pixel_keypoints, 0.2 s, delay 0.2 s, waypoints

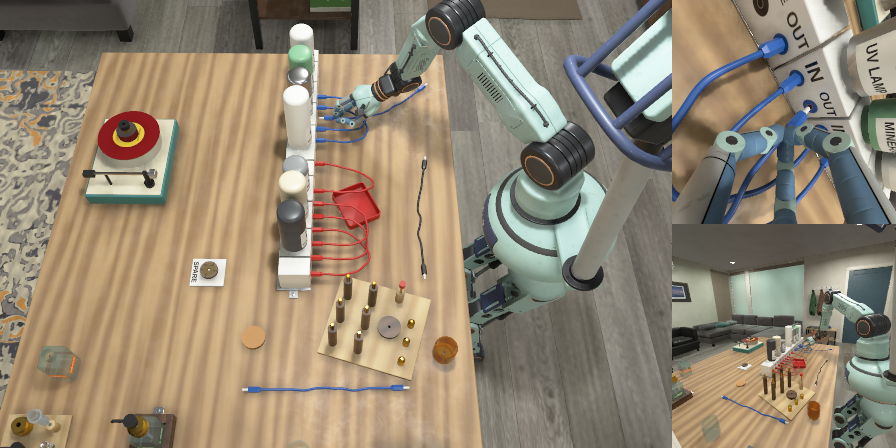R 8 -321 1822, -74 36 57, -37 -92 10, 0, tips 0 -7 145, 4 4 143, -8 7 146. Base. Camera 1469, 0 -50 -87

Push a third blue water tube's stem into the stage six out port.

R529312502500344502497335502t500512492i493496495m516489488 B500500500
